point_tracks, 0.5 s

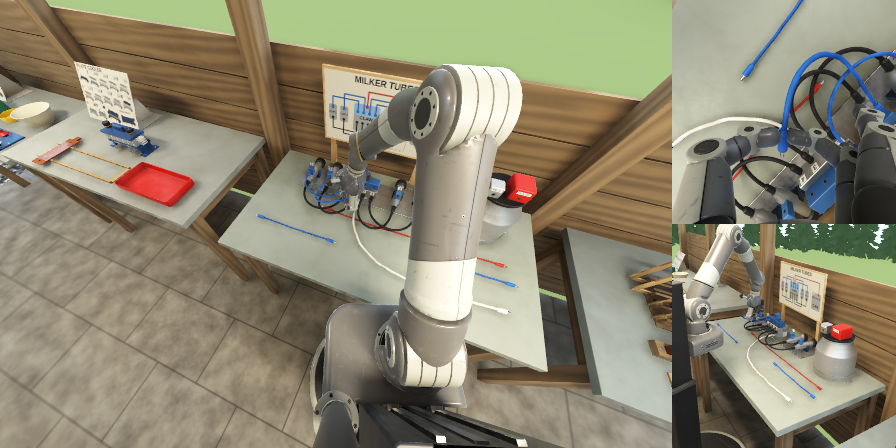R 36 -93 903, -16 49 85, -27 -85 44, 6, tips 0 -16 157, 30 98 175, 0 13 159, -30 94 176. Base. Head 2 56. Camera 863, 0 -56 -83
0: (350.6, 180.2, 0.800)
1: (344.9, 202.5, 0.897)
2: (343.1, 197.2, 0.908)
3: (0.000, -0.016, 0.157)
4: (0.030, 0.098, 0.175)
5: (0.000, 0.013, 0.159)
6: (-0.030, 0.094, 0.176)
base: (0.000, 0.000, 0.000)
head: (0.035, 0.978)

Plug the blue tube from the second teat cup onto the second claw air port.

0: (362.2, 177.1, 0.850)
1: (350.8, 194.0, 0.953)
2: (347.1, 191.1, 0.951)
3: (0.000, -0.001, 0.147)
4: (0.030, 0.098, 0.176)
5: (0.000, -0.014, 0.142)
head: (0.035, 0.976)
